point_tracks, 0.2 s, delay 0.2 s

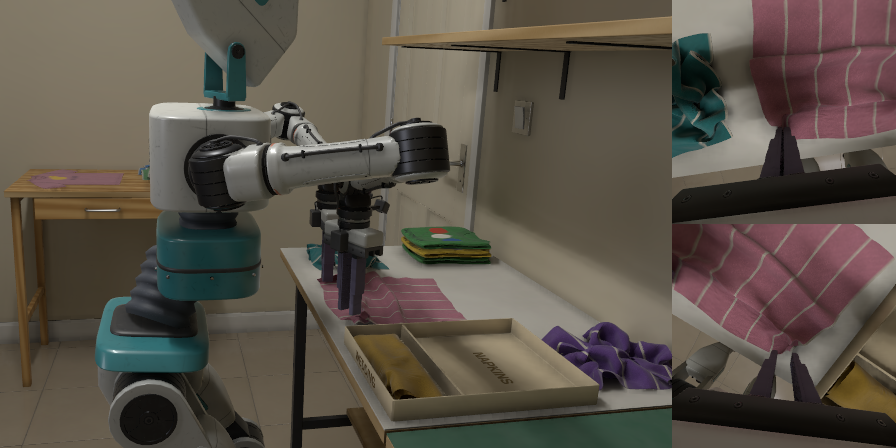R 27 164 1369, -4 97 23, 62 21 -76, 25. L -21 122 1610, -4 97 23, 22 24 -95, 2. Base. Camera 513, 5 -97 -23
0: (351.5, 247.3, 1.341)
1: (341.6, 301.6, 1.386)
2: (355.6, 308.2, 1.352)
10: (328.4, 225.3, 1.582)
11: (327.2, 276.0, 1.600)
12: (325.2, 273.1, 1.621)
base: (0.000, 0.000, 0.000)

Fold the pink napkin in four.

0: (349.3, 252.9, 1.346)
1: (338.6, 307.1, 1.389)
2: (354.5, 313.3, 1.359)
10: (328.4, 225.4, 1.582)
11: (327.1, 276.0, 1.601)
12: (325.3, 273.3, 1.620)
